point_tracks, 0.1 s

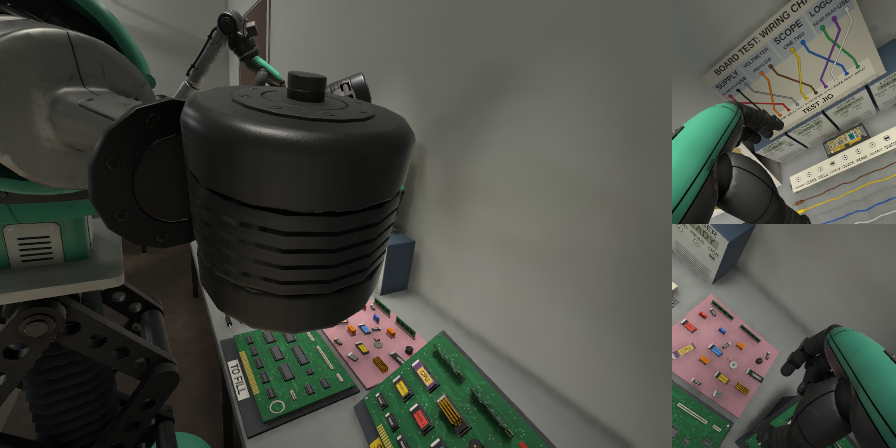R 48 7 549, -20 96 22, 80 2 60, 34, tips 15 12 124, 15 79 125, 7 44 74, -9 40 65, -21 39 59. L -188 -326 872, -9 95 31, -82 10 -56, 96, tips 15 12 123, 21 -106 124, 4 -106 125, -13 -107 122, -28 -104 102. Base. Camera 478, 9 -95 -31
0: (376.9, 159.9, 0.522)
1: (350.2, 226.4, 0.532)
2: (372.7, 226.9, 0.565)
3: (0.015, 0.012, 0.124)
4: (0.015, 0.079, 0.125)
5: (0.007, 0.044, 0.074)
6: (-0.009, 0.040, 0.065)
7: (-0.021, 0.039, 0.059)
10: (270.5, 62.3, 0.835)
11: (249.5, 106.6, 0.839)
12: (287.7, 110.9, 0.905)
13: (0.015, 0.012, 0.123)
14: (0.021, -0.106, 0.124)
15: (0.004, -0.106, 0.125)
16: (-0.013, -0.107, 0.122)
17: (-0.028, -0.104, 0.102)
base: (0.000, 0.000, 0.000)

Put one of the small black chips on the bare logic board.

0: (376.6, 190.3, 0.520)
1: (347.8, 255.9, 0.528)
2: (370.9, 255.5, 0.562)
4: (0.016, 0.082, 0.126)
6: (-0.009, 0.040, 0.066)
7: (-0.021, 0.039, 0.060)
10: (270.5, 62.3, 0.835)
11: (249.6, 106.6, 0.840)
12: (287.8, 110.9, 0.905)
